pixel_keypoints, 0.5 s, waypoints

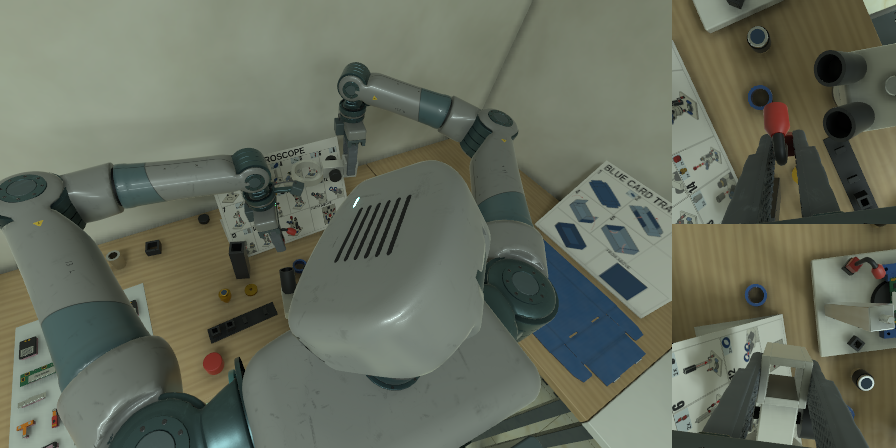R 39 -174 982, -2 63 78, 19 76 -62, 40. L -147 49 862, 10 60 79, 21 76 -61, 19. Base. Camera 909, 8 -63 -77

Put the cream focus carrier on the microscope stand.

R514360496510403494514420500 L432485498443532505443523491 B522403431
